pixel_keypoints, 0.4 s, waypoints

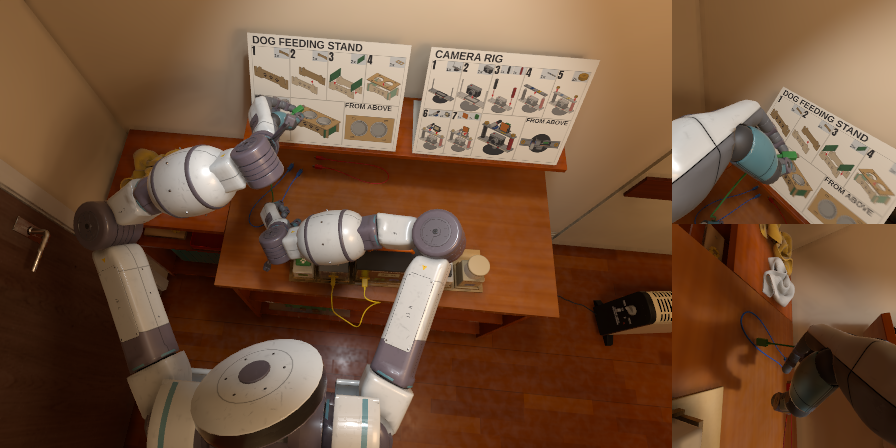R -152 -28 1430, 46 -11 88, -68 -68 27, 24, tips 21 27 154, 22 89 155, 9 54 93. L -102 -269 1049, 55 -24 80, 68 68 -27, 0, tips 22 -46 152, 24 -74 154, 9 -56 78. Base. Camera 2181, 1 -38 -93

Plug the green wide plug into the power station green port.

R430491504455491505448480503t500500500i500500500m500500500 L424337500t504479492i504523491m500500500 B500500500
